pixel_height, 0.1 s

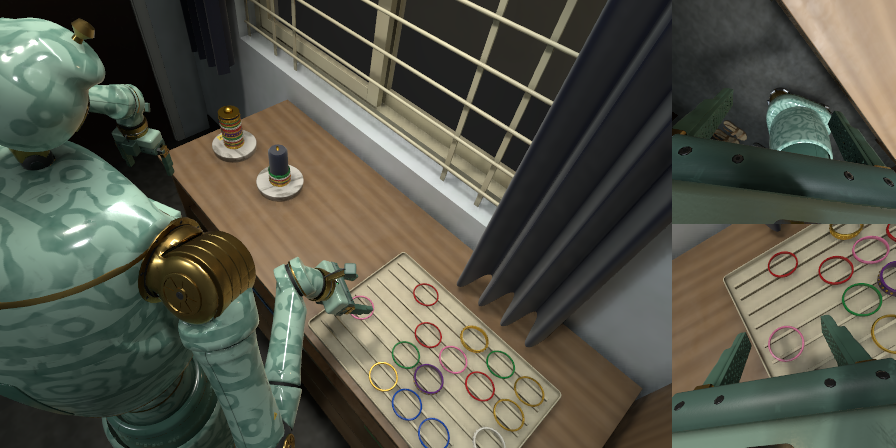R 95 856 479, 69 68 26, 35 0 -94, 81. L -472 814 833, 0 100 1, 97 0 -26, 110. Base. Camera 980, 4 78 62, 100 -5 0

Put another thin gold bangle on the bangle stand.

R367316104500519500500 L149165165
